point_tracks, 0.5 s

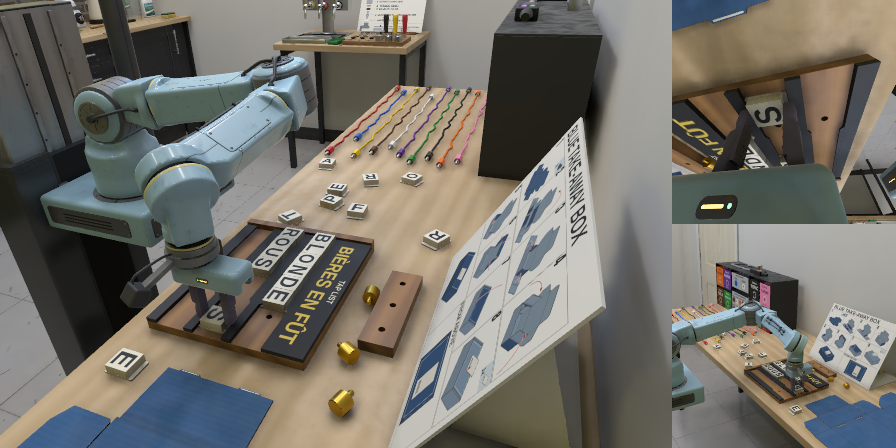R -185 120 683, 4 87 49, -93 -15 35, 35. Base. Camera 473, -4 -87 -49
0: (188.4, 235.0, 0.625)
1: (220.8, 312.0, 0.674)
2: (188.7, 303.9, 0.693)
base: (0.000, 0.000, 0.000)

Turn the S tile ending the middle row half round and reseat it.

0: (228.1, 205.6, 0.700)
1: (245.3, 274.6, 0.755)
2: (234.1, 272.2, 0.762)
